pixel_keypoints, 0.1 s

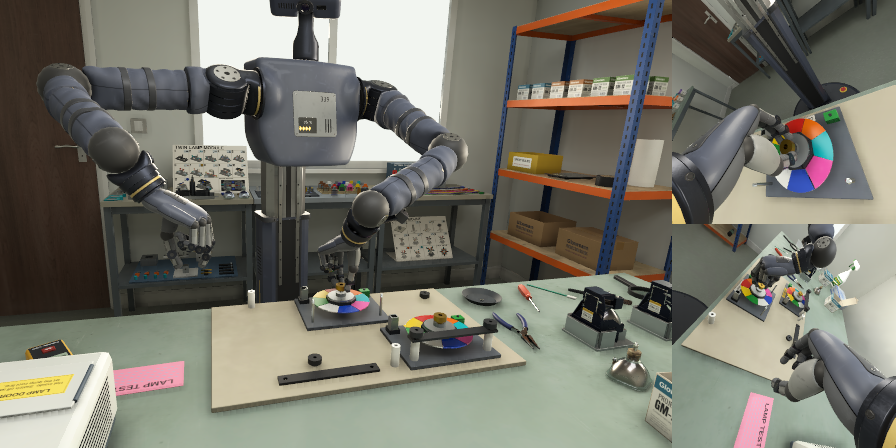R -261 66 750, -3 97 24, 99 0 15, 14, tips 15 27 124, 15 68 125, 6 44 74, -10 40 66, -21 39 60. L 14 136 957, -4 97 24, 56 22 -80, 18, tips 17 -29 124, 24 -62 126, 6 -63 125, -10 -43 56, -22 -41 51. Base. Camera 444, 3 -97 -24

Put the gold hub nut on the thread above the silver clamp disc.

R351455500346554501362553499t500501500i500500500m500499499r500500500l500500500 L506511498512591500497583498t499503500i500497500m500497500r500500500l501501501 B500500500
